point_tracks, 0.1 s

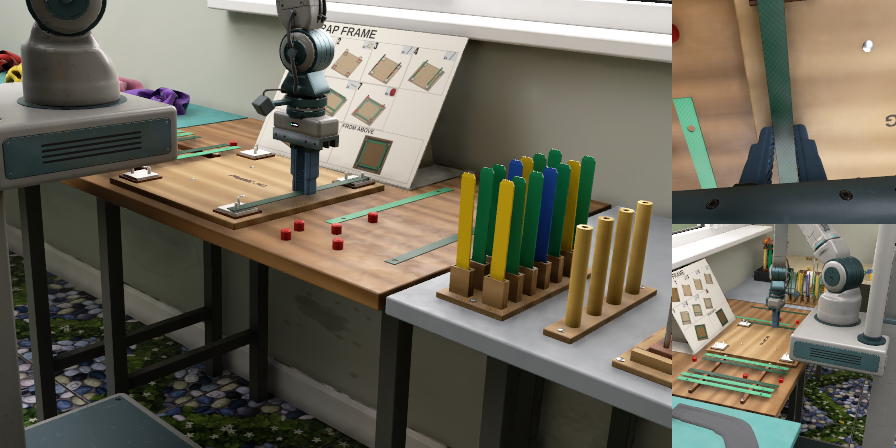R -53 -64 1450, -3 95 31, -71 -24 66, 18. Base. Camera 422, 3 -95 -31
0: (304.8, 113.7, 1.413)
1: (311.2, 186.9, 1.437)
2: (295.6, 182.3, 1.462)
base: (0.000, 0.000, 0.000)

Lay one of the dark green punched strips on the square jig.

0: (304.8, 114.8, 1.414)
1: (313.9, 188.7, 1.434)
2: (293.0, 182.5, 1.467)
